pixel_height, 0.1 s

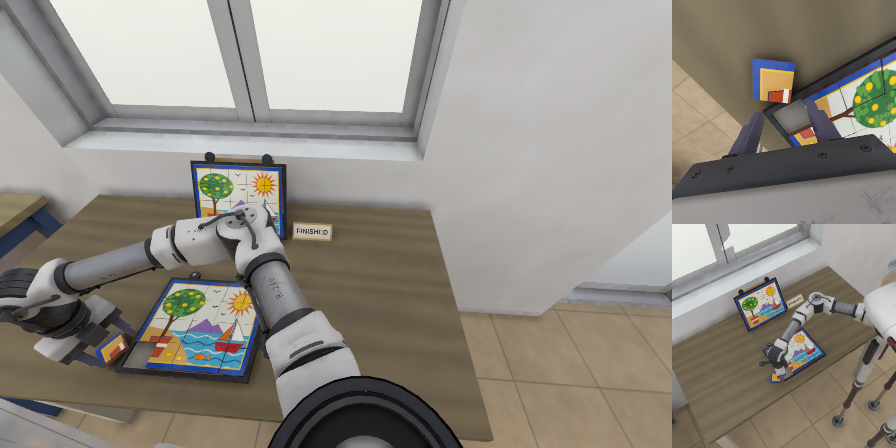R -485 589 205, 6 100 -1, 37 -2 93, 60. Base. Camera 639, 0 71 70, 100 0 0

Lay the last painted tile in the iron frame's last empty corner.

R104344048502525494505 B500500500
